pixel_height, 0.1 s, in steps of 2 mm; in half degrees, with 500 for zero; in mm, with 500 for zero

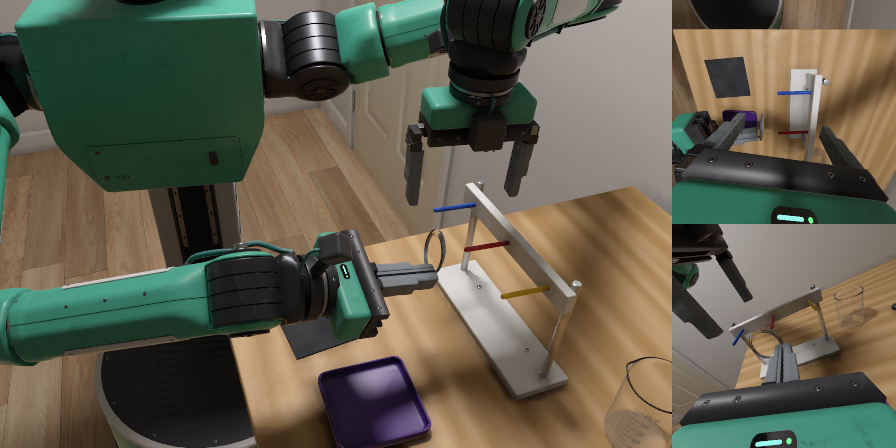R 102 461 478, 92 21 34, 28 24 -93, 1. L 150 390 553, 0 100 0, 99 0 15, 110. Camera 1403, 0 63 78, 100 0 0

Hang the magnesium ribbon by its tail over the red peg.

R432274471501500497503 L462187506500500500500
